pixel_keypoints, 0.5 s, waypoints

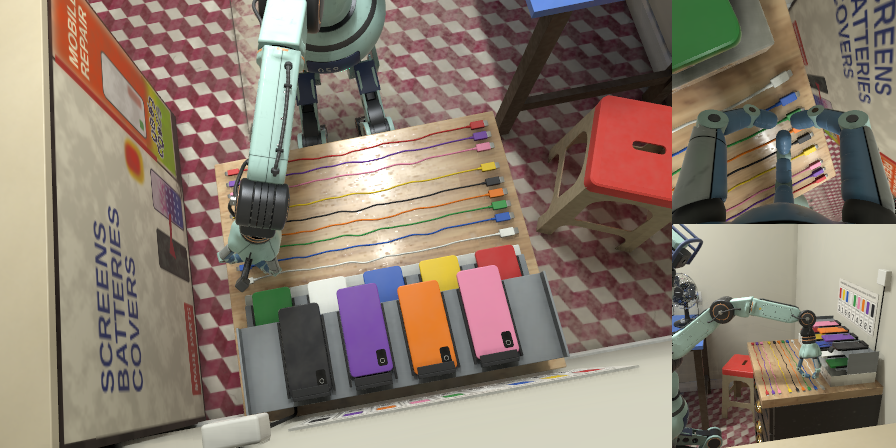R -163 63 1050, -21 37 91, -74 -67 10, 16, tips 0 -17 133, 14 9 133, -13 7 133. Base. Camera 1054, -7 -28 -96

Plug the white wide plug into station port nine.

R420516500421557500408537500t500501500i500499500m500500500 B500500500
